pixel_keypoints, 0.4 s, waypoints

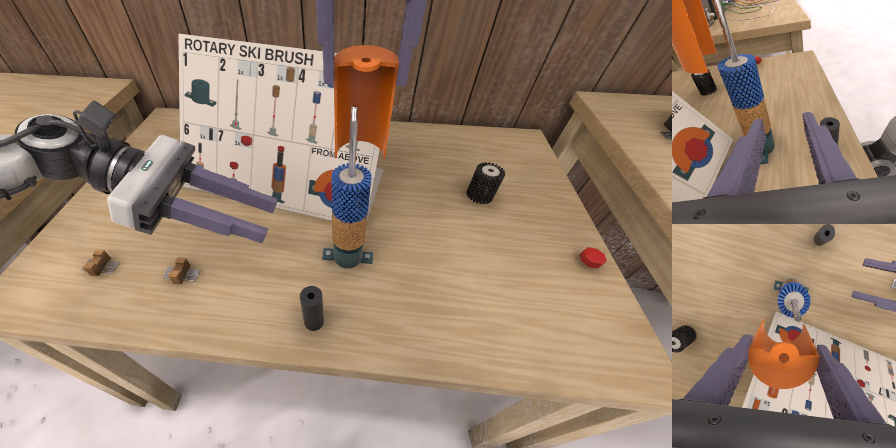R 34 -178 373, 0 61 80, -100 -3 3, 73. L -102 -9 445, 92 33 21, -11 74 -66, 45. Camera 486, 0 -66 -75

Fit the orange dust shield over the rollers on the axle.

R525117471558305458481299468 L338444500420516500432465500
